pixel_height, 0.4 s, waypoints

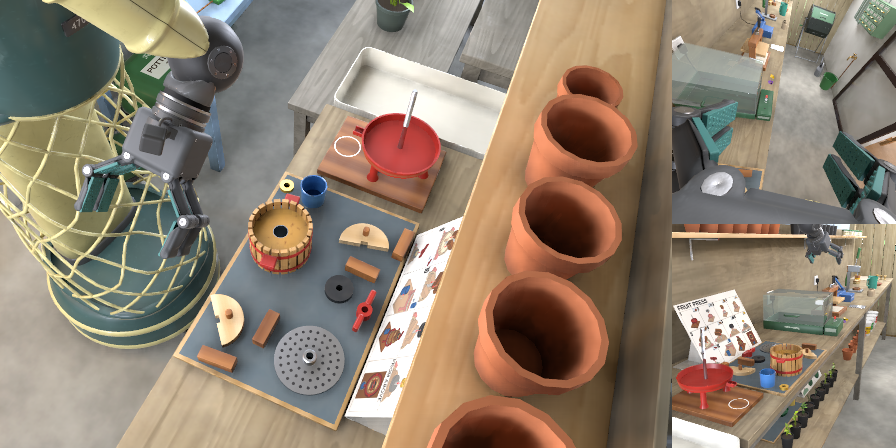R -205 584 346, -38 62 -69, -88 -1 48, 112. Base. Camera 1010, 6 84 53, 100 -8 0

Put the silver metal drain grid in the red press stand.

R135234424500500500500 B501500500
